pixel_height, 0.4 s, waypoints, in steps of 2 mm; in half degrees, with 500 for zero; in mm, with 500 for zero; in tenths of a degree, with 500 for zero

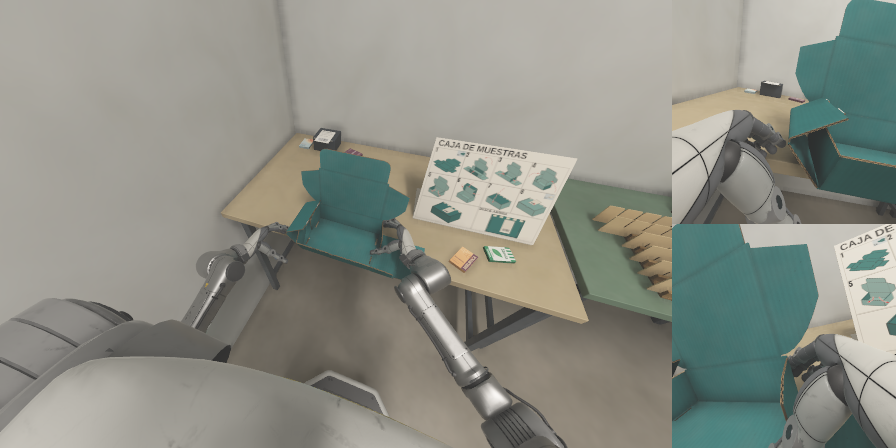R 145 622 477, -71 54 45, 36 -27 89, 101, tips 9 -8 133, 25 109 136, 7 111 135, -12 111 132. L -172 635 453, 74 65 18, 4 23 -97, 99, tips 9 6 134, 25 -109 136, 7 -108 135, -11 -109 131. Base. Camera 1439, 0 76 65, 100 0 0

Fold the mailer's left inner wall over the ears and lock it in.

R376236406503500498485t501504501i501501500m500500500r500500500 L292239415482494509500t500500500i500500500m500500500r500500500 B500500500
